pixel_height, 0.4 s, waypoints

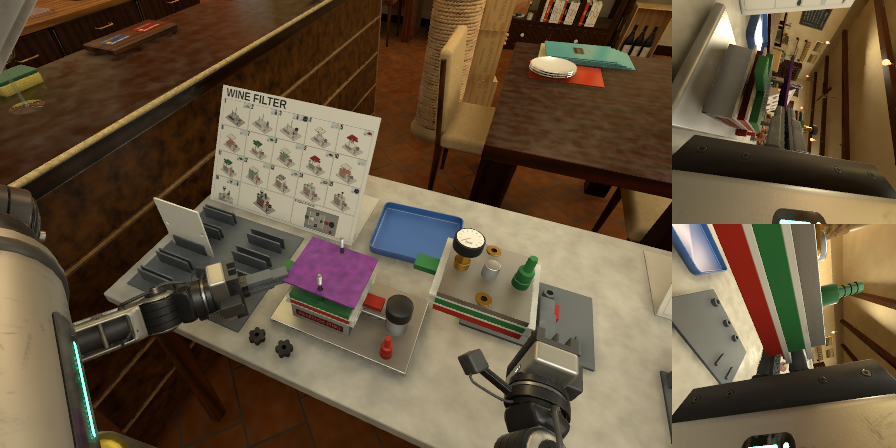R 290 467 301, 42 0 91, 3 -100 -1, 11. L -106 542 427, 93 0 36, 0 -100 0, 3. Base. Camera 662, -1 70 72, 100 1 0

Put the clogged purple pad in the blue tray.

R542309197502500502489 L279255172500499499497 B500500500
